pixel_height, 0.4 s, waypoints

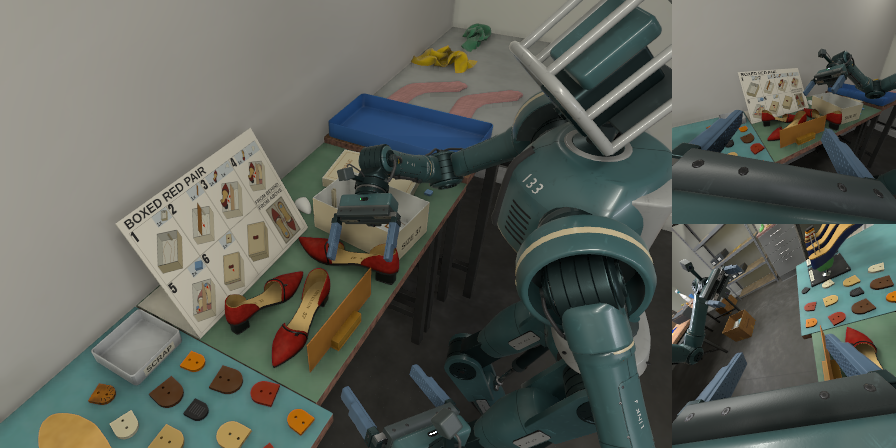R 24 690 732, -21 46 -86, -89 28 36, 110. L 50 660 423, -48 7 88, 86 24 45, 110. Base. Camera 924, -2 64 77, 100 3 0

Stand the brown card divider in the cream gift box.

R350282182538501495500 L384385264 B500500500
